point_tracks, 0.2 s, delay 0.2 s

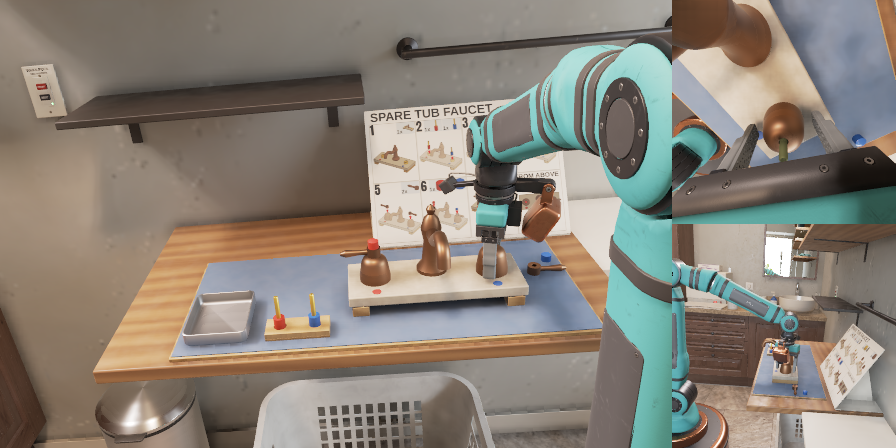R 280 64 1033, 8 90 44, 34 -44 83, 74. Camera 1364, -9 -90 -44
0: (493.6, 197.6, 0.980)
1: (487.9, 272.3, 0.994)
2: (494.1, 246.5, 1.072)

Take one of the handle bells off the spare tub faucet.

0: (493.2, 198.9, 0.981)
1: (487.7, 273.6, 0.994)
2: (493.8, 247.6, 1.072)
